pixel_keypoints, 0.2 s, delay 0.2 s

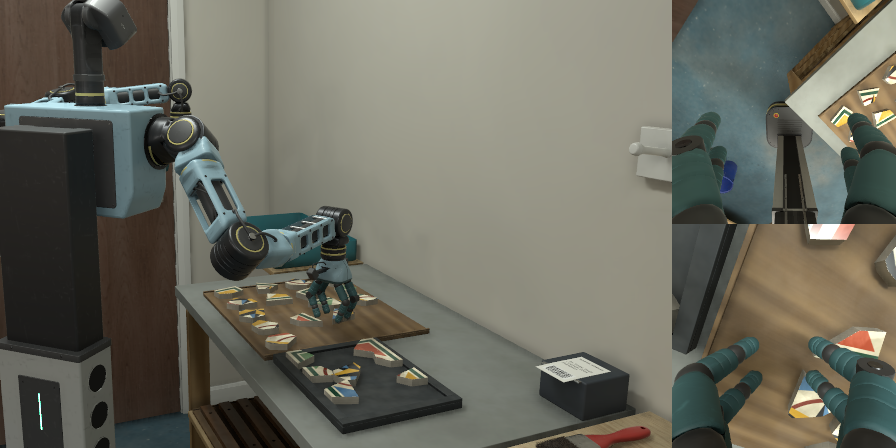R -9 209 1735, -2 98 21, -81 -13 56, 44, tips 19 -30 130, 19 30 131, -19 30 131, -19 -30 131. L -437 -155 2089, -2 98 22, 94 9 -32, 112, tips 19 66 131, 19 -66 131, -19 -66 131, -19 66 131. Base. Camera 636, 2 -98 -22

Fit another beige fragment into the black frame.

R502534577515603589488602566t500500500i500500500m500501500r500499500 L345354500367419500327415500 B500500500
